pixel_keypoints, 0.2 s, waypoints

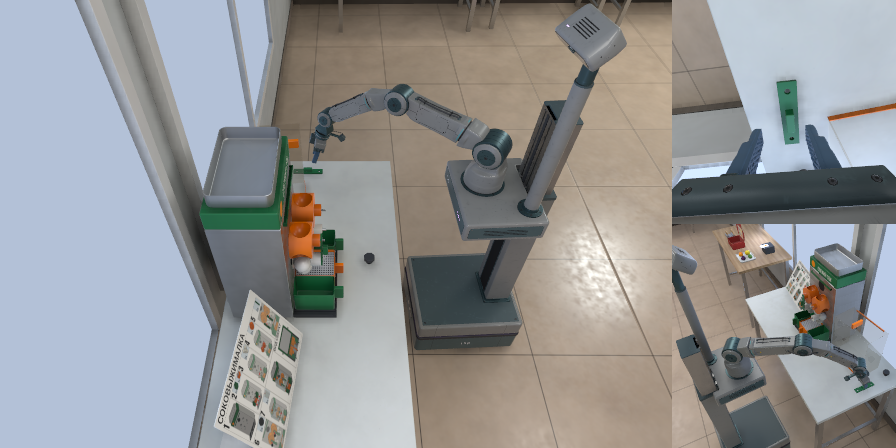R -95 -306 2195, -27 63 73, -4 75 -66, 50. Base. Camera 1547, -1 -65 -76

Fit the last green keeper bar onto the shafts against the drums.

R482373504477395505476410505 B500500500
